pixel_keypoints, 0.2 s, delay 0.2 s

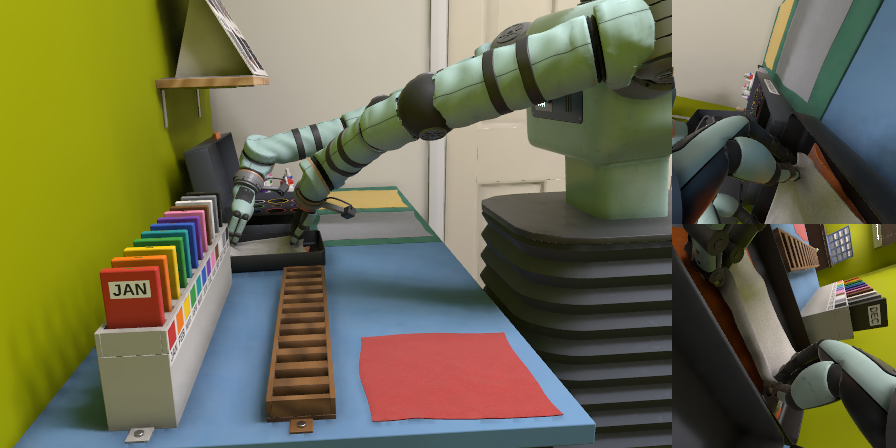R -218 36 1161, -38 90 21, 5 25 -97, 0, tips 16 39 102, 18 51 104, 4 41 105. L -86 30 1167, -39 87 31, 5 36 -93, 0, tips 11 -33 106, 17 -43 106, 4 -42 106. Base. Camera 345, -3 -97 -25

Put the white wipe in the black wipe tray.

R415446500396520508394528491t496482502i500504501m499516500 L479444500458525492458514508t502511498i501486499m500485498 B500500500
